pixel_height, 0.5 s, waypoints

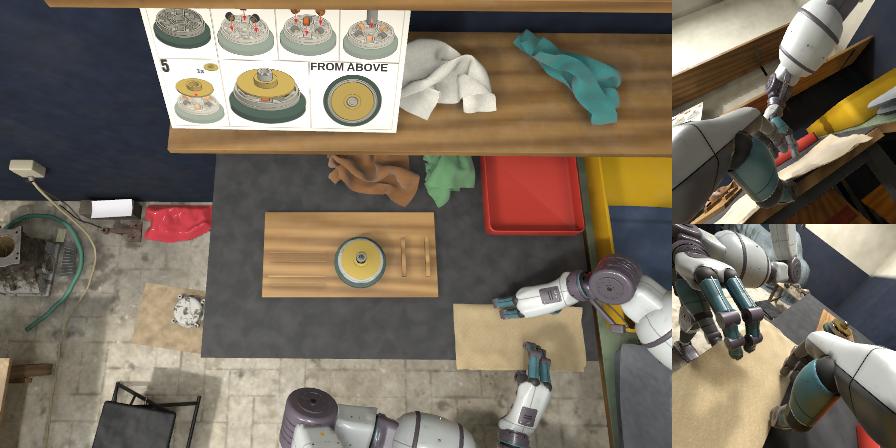R 454 1181 101, -1 100 -1, -99 -1 -14, 55, tips 21 21 153, 30 95 154, 5 96 154. L 458 1177 -23, 20 62 76, -16 79 -60, 50, tips 21 -23 153, 30 -93 155, 6 -93 154. Base. Camera 1209, 0 97 26, 100 0 0

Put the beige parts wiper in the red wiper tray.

R519307028500500500499t500501500i500499500 L526360031500500500492t500497500i500504500m500503500 B500500500
